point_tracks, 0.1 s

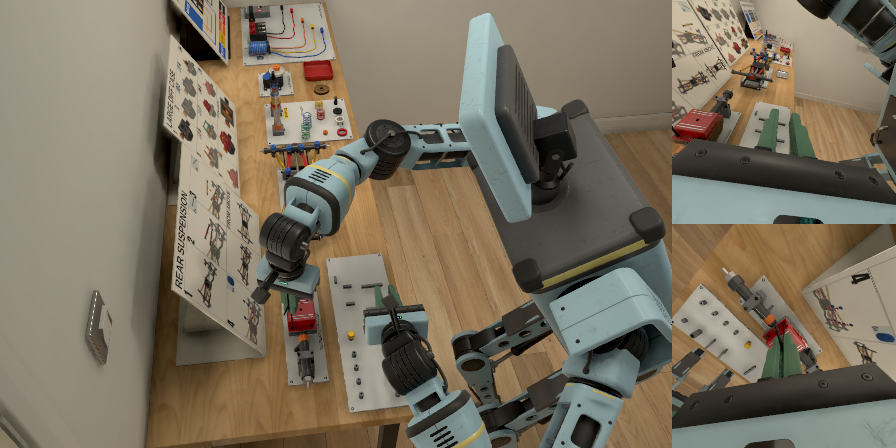R -90 164 1214, -1 68 73, -95 -23 21, 2. L 96 135 1189, -13 -50 85, 99 -9 10, 16. Base. Camera 1147, 0 -68 -73
0: (286.8, 267.6, 1.126)
1: (295.1, 306.7, 1.212)
2: (284.6, 303.8, 1.216)
10: (397.1, 332.2, 1.087)
11: (393.0, 291.0, 1.191)
12: (374.9, 292.8, 1.187)
base: (0.000, 0.000, 0.000)

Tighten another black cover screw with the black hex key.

0: (286.7, 266.1, 1.123)
1: (294.7, 304.6, 1.210)
2: (284.8, 303.5, 1.212)
10: (397.2, 332.0, 1.087)
11: (393.1, 290.8, 1.191)
12: (374.9, 292.6, 1.187)
